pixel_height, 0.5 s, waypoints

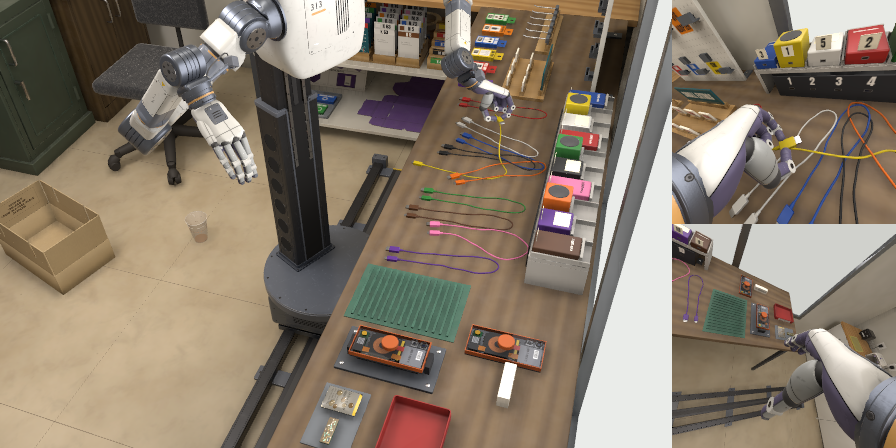R -269 865 1187, 0 100 0, 67 0 -75, 96, tips 15 -12 123, 21 106 124, 4 106 125, -13 107 122, -28 104 102. L 408 1176 1749, 11 94 -32, -95 1 -30, 4, tips 18 -33 106, 18 -60 108, 6 -45 63, -10 -43 56, -22 -42 51. Base. Camera 1237, -4 66 75, 100 6 0

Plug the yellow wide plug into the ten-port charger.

R234161372 L526123039501417500496t500494497i501507496m500500500r500501500l500501501 B500500500
